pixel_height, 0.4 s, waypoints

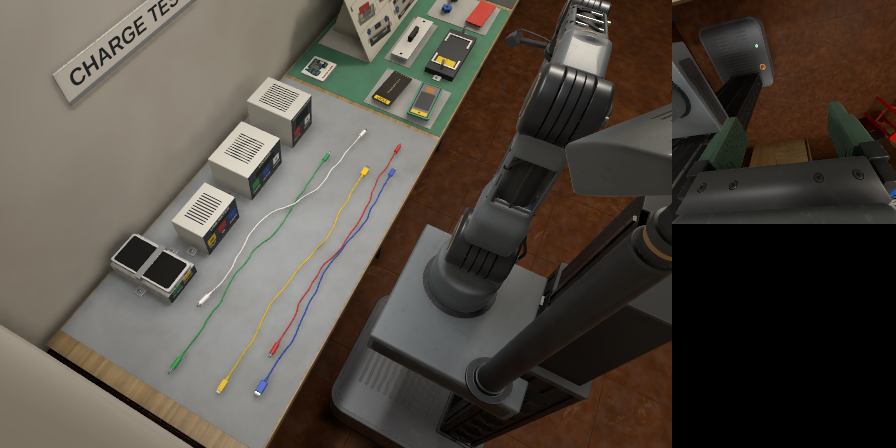R 463 712 763, 0 100 0, 47 0 88, 94. Base. Camera 1050, 3 85 52, 100 -4 0

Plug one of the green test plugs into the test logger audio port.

R539096338500500500500 B579500499
